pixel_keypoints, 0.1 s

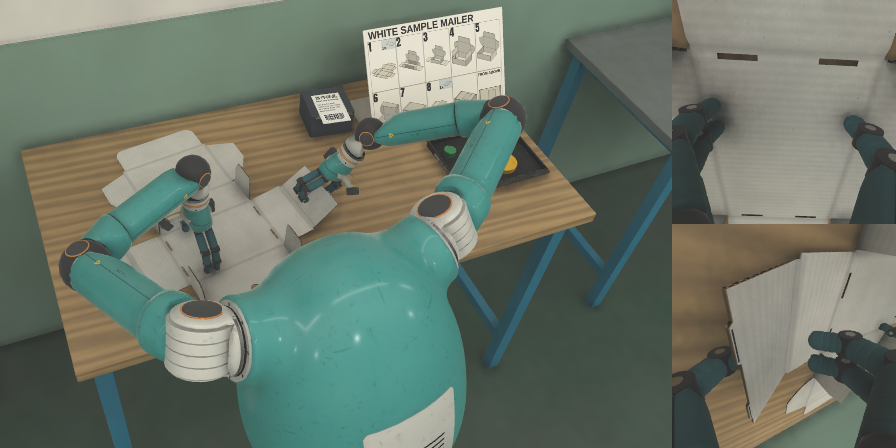R -65 -64 1763, -60 58 54, -62 8 -78, 40, tips 0 -29 129, 12 28 131, -12 28 130. L -312 50 1664, -9 66 75, -55 -66 52, 115, tips 0 66 145, 12 -66 146, -12 -66 146. Base. Camera 2123, 10 -66 -75

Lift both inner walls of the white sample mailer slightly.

R495400477476446482458449484t500500500i500500500m500500500 L360481503349504504377566501t500501499i500500500m500500500 B500500500
